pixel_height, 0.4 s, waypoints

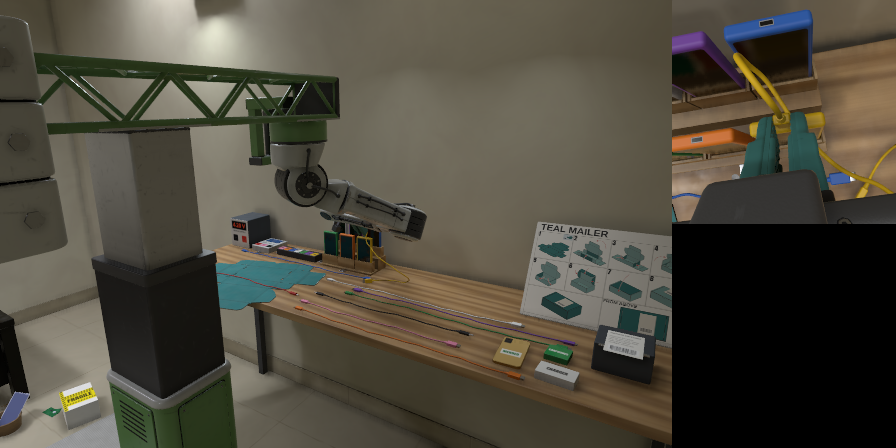R 90 451 1662, 38 75 54, 81 1 -58, 12. Base. Camera 626, -1 25 97, 100 3 0

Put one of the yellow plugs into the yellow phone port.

R361234160498500501488 B500500500
